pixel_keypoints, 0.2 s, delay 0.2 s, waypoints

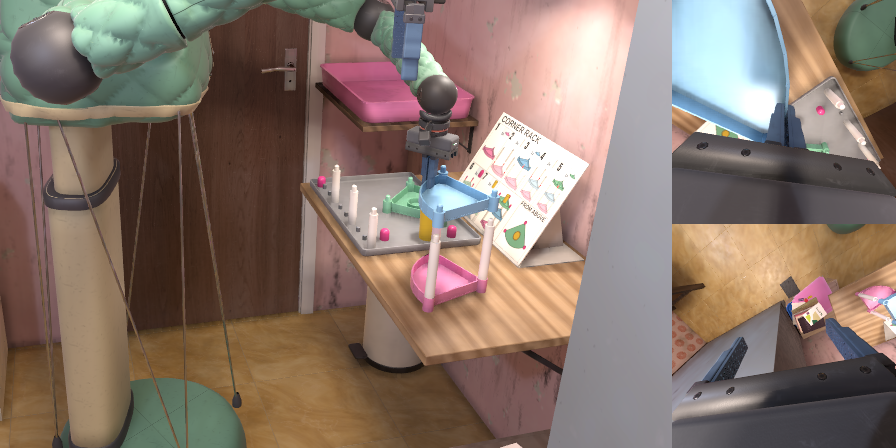R 92 -221 1080, -5 91 42, -3 -42 91, 110. L 213 -97 1861, -5 90 42, -83 -27 48, 2. Base. Camera 1712, 5 -91 -42

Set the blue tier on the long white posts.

R575127500572272500562237500 L596364499588437498595439500 B500500500
